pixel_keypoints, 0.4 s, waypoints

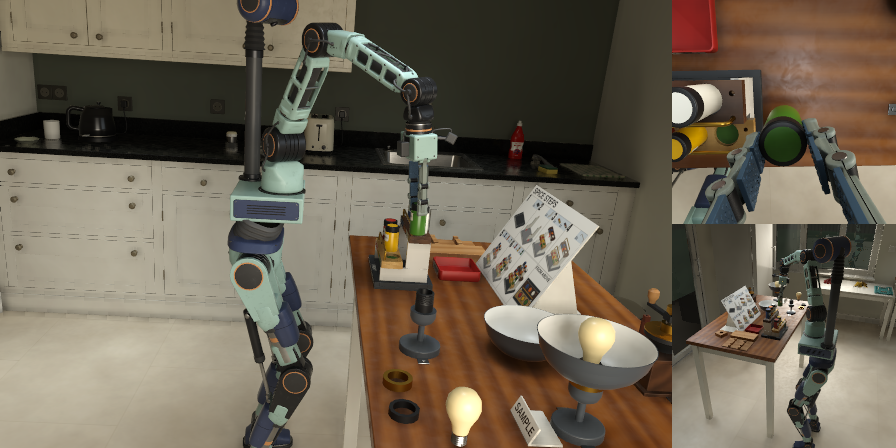R 207 -49 1488, 3 95 30, 26 28 -92, 38. Base. Camera 624, 6 -96 -29

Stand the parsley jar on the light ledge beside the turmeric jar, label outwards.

R566380537560445534571450544 B500500500
